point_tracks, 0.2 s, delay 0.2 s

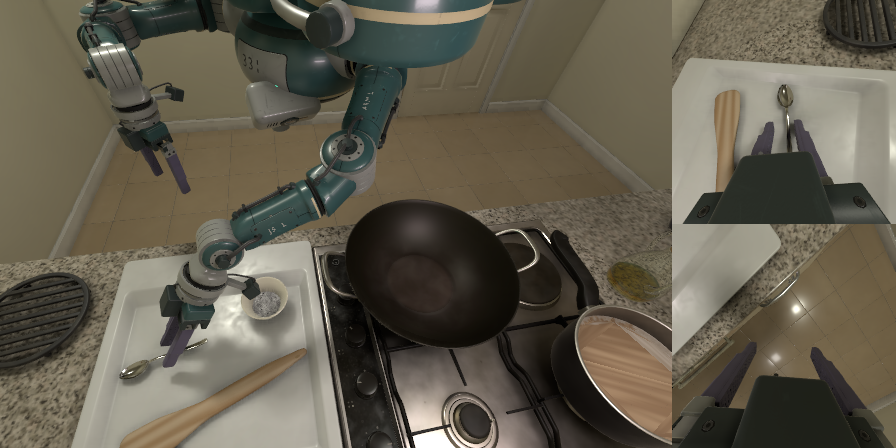R -350 -96 655, -4 64 77, -82 -46 34, 80. L -278 209 516, -50 79 36, -47 -60 65, 29. Camera 575, 4 -64 -77
0: (145.1, 127.7, 0.563)
1: (185.0, 187.4, 0.638)
2: (154.7, 168.0, 0.671)
10: (192.7, 297.9, 0.473)
11: (166.4, 336.2, 0.532)
12: (169.9, 361.4, 0.500)

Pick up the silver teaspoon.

0: (145.2, 127.8, 0.563)
1: (185.1, 187.4, 0.638)
2: (154.8, 168.1, 0.672)
10: (194.3, 294.4, 0.484)
11: (169.3, 335.9, 0.539)
12: (172.2, 356.7, 0.511)
